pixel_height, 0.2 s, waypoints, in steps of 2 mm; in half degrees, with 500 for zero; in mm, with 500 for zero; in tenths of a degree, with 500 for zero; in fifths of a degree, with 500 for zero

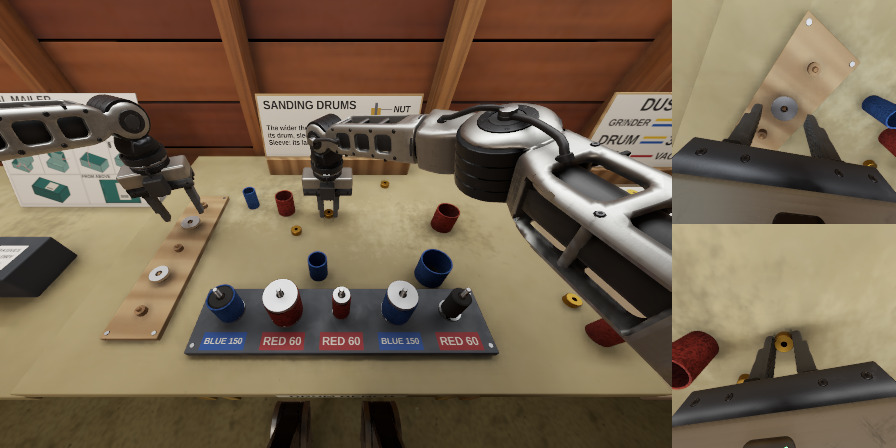R -19 406 422, 0 100 0, 100 0 0, 24. L -352 357 373, 0 100 -1, 92 1 38, 59. Base. Head 0 47. Camera 1259, 0 73 68, 100 0 0

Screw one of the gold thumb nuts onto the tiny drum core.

R328209430500497500497 L182210451
